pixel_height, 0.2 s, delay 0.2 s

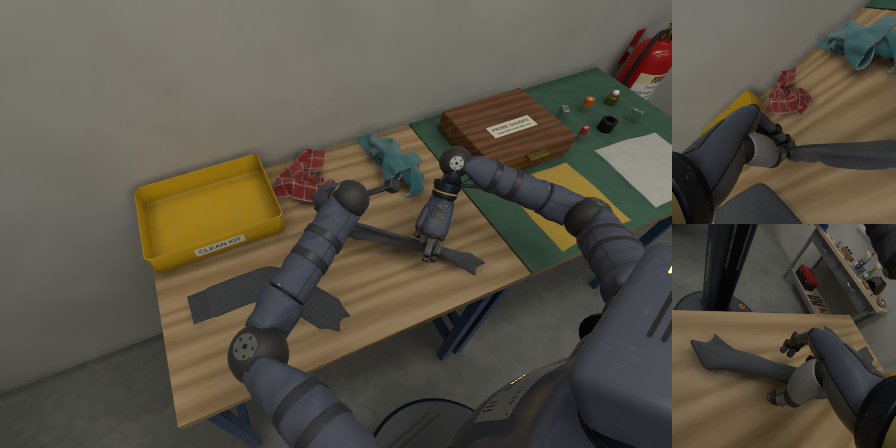R 238 825 528, -1 100 -4, -40 -4 -92, 64, tips 15 7 125, 24 86 125, 7 87 125, -10 40 66, -21 39 59. L -7 739 560, 0 100 2, 37 2 -93, 0, tips 14 -39 125, 23 -49 125, 4 -42 122, -10 -43 56, -22 -42 51. Base. Camera 875, -1 81 59, 100 1 0

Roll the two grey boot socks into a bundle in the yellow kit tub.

R440222098496505502479t500511499i500487500m500488500r500500500l499500500 L339211146t503477491i497510496m501505497r500500500l500500500 B500500500
